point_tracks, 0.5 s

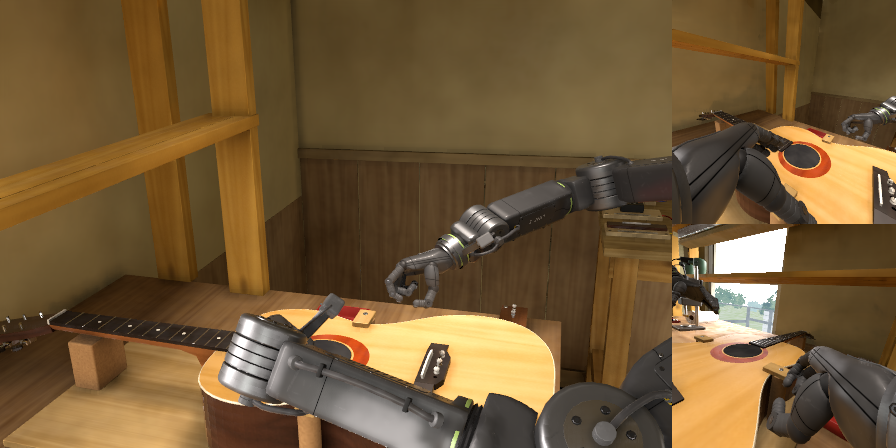R 118 138 1087, -29 91 -29, -96 -29 3, 8, tips 15 25 91, 15 54 91, 5 36 62, -8 34 55, -18 33 50. L -28 161 800, 53 47 71, 61 37 -70, 81, tips 13 10 103, 18 -89 104, 3 -90 105, -11 -90 102, -24 -88 86. Base. Camera 1479, -4 -95 -32
0: (423.0, 239.4, 1.122)
1: (413.5, 307.8, 1.087)
2: (397.4, 302.8, 1.088)
3: (0.015, 0.025, 0.091)
4: (0.015, 0.054, 0.091)
5: (0.005, 0.036, 0.062)
6: (-0.008, 0.034, 0.055)
7: (-0.018, 0.033, 0.050)
10: (252.5, 318.2, 0.715)
11: (337.7, 375.0, 0.765)
12: (289.6, 333.3, 0.835)
13: (0.013, 0.010, 0.103)
14: (0.018, -0.089, 0.104)
15: (0.003, -0.090, 0.105)
16: (-0.011, -0.090, 0.102)
17: (-0.024, -0.088, 0.086)
base: (0.000, 0.000, 0.000)

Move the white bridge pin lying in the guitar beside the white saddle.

0: (403.5, 262.8, 1.125)
1: (412.5, 332.6, 1.117)
2: (396.1, 332.7, 1.117)
3: (0.015, 0.025, 0.090)
4: (0.015, 0.055, 0.091)
5: (0.005, 0.036, 0.063)
6: (-0.008, 0.034, 0.056)
7: (-0.018, 0.033, 0.049)
10: (252.4, 318.2, 0.714)
11: (337.8, 375.0, 0.765)
12: (289.6, 333.2, 0.835)
